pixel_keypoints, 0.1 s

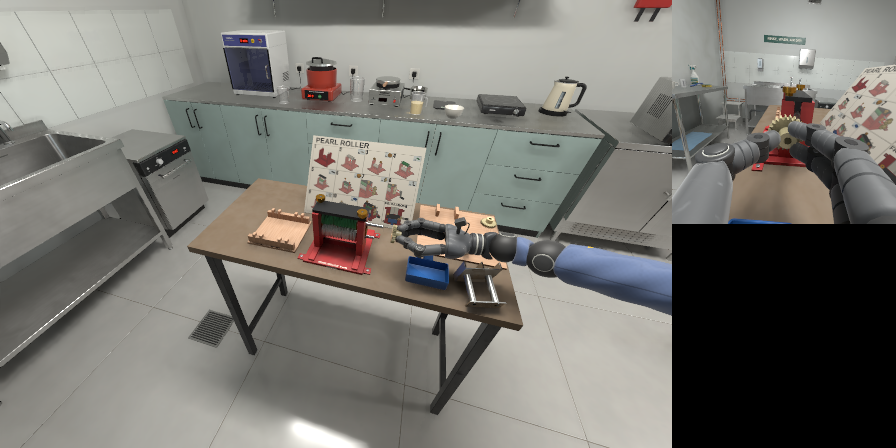R 198 36 782, -96 -10 27, 27 -61 74, 10, tips 0 -16 175, 15 14 177, -15 19 177. Base. Head 2 39. Camera 649, -1 -78 -63

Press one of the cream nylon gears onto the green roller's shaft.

R608521503565517513565510504t500514494i500493497m500482493 B500500500
